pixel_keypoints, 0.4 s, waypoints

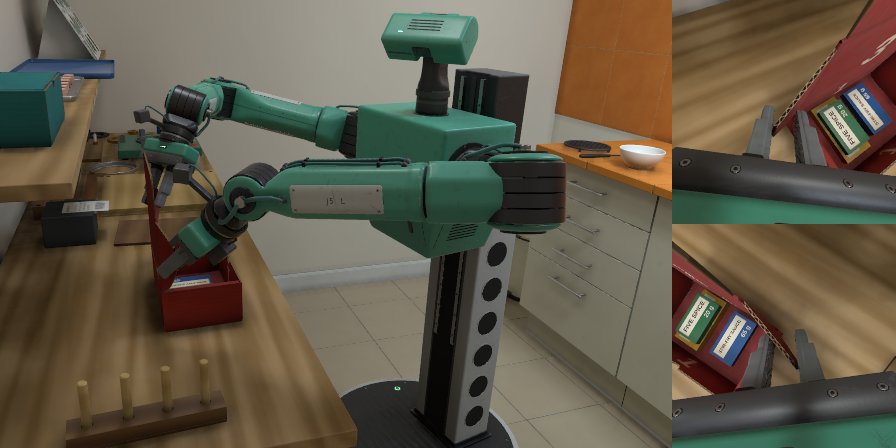R -368 -48 1194, -29 95 -16, -87 -19 45, 23. L -263 67 948, -70 55 46, 33 -31 89, 21. Base. Camera 538, 4 -94 -34

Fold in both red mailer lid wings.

R355385490335468497327463496 L401486546354546520348557529 B500500500
